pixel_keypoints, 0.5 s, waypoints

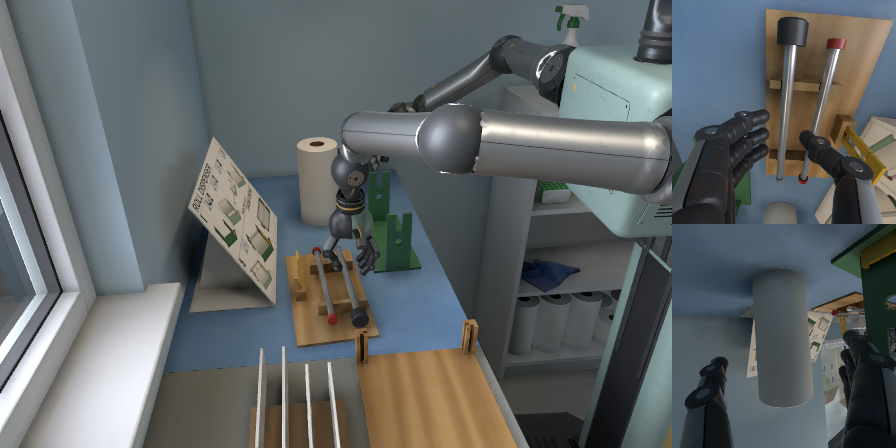R 41 -184 1541, -69 65 -32, 65 35 -67, 126, tips 0 -75 145, 23 74 147, 0 74 147, -23 74 147. L 32 86 1144, 1 82 57, -99 10 -12, 34, tips 0 27 145, 23 -25 147, 0 -25 147, -23 -25 147. Base. Camera 732, -3 -87 -48

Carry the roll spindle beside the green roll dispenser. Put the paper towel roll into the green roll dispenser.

R526381488 L514511512503577512522574511t500490498i500506499m500506499r500506499 B500500500
